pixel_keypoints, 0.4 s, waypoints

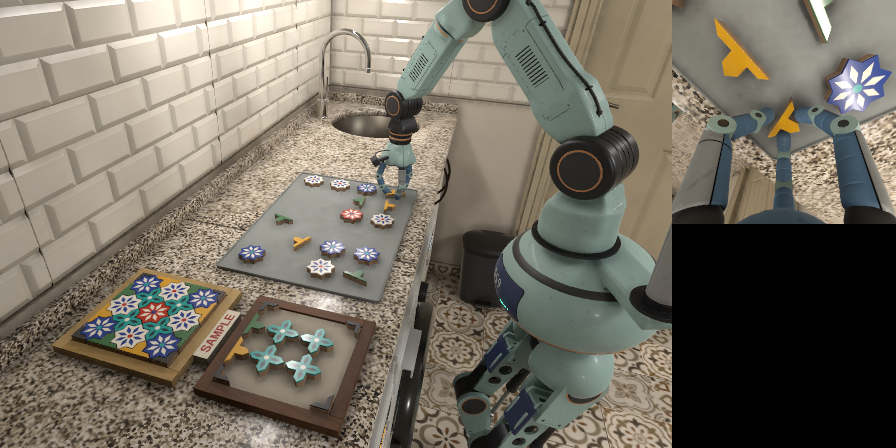R 169 -93 1287, -2 86 51, -17 -50 85, 28, tips 0 -22 147, 19 11 147, -19 11 147. Base. Camera 596, 3 -86 -51

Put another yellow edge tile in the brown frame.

R561391500559454504557445496t500505499i495497500m505497499 B499501500
